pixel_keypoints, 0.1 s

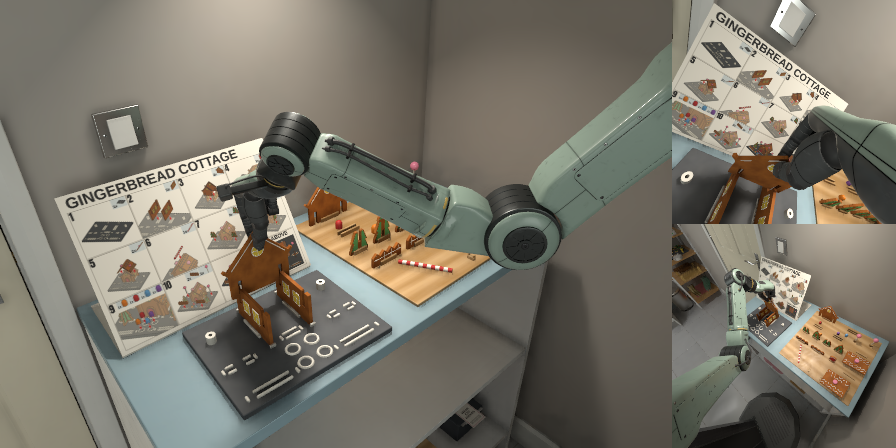R -144 25 885, -2 83 56, -48 -50 72, 0, tips 20 45 148, 22 66 150, 8 54 76, -14 52 68. Camera 631, -4 -87 -50

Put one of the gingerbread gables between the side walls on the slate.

R415436503t501512496i502489495m500500500r500500500
